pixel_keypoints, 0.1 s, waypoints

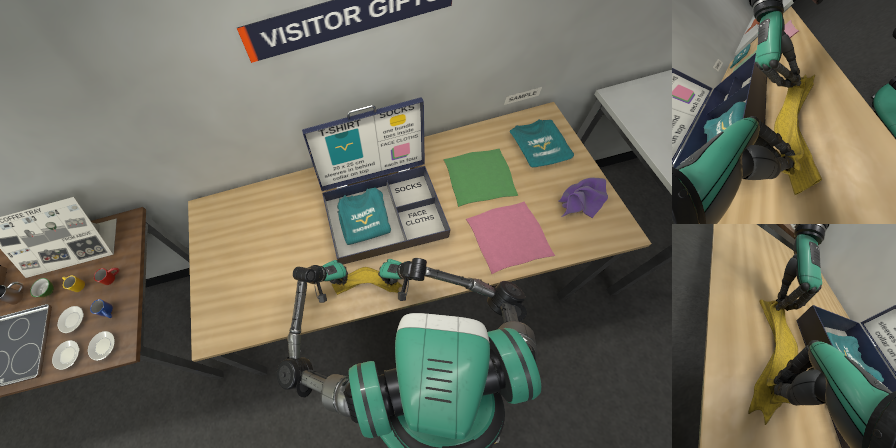R 207 221 1487, 16 46 87, -89 -32 33, 0, tips 14 40 125, 21 51 126, 5 50 126, -12 47 122, -28 49 109. L 20 225 1513, 17 45 88, -88 47 -7, 0, tips 15 -44 125, 23 -54 127, 2 -48 125, -13 -47 122, -28 -49 110. Base. Camera 2270, -16 -46 -87

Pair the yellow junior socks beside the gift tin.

R551568503554586503550583503t505535483i498480491m500490494r500501499l500501500 L499569503502587503506583503t504468483i496519492m503509495r500499500l500500500 B499500500
